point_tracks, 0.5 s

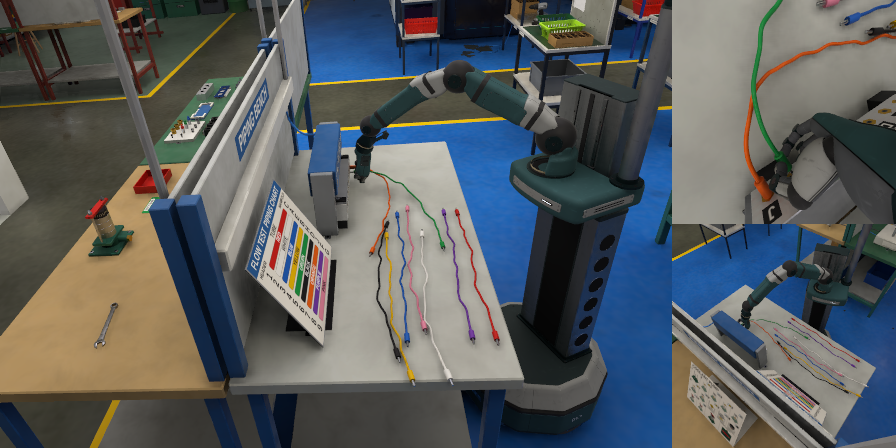R 79 -200 1922, -31 16 94, 6 99 -15, 2, tips 17 34 106, 21 57 107, 7 45 62. Base. Camera 964, -9 -83 -55
0: (366.7, 163.2, 1.810)
1: (355.1, 168.9, 1.924)
2: (355.4, 174.4, 1.921)
3: (0.017, 0.034, 0.106)
4: (0.021, 0.057, 0.107)
5: (0.007, 0.045, 0.062)
base: (0.000, 0.000, 0.000)

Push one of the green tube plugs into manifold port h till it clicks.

0: (368.3, 162.8, 1.809)
1: (356.5, 168.8, 1.923)
2: (356.8, 173.8, 1.920)
3: (0.018, 0.042, 0.102)
4: (0.021, 0.047, 0.101)
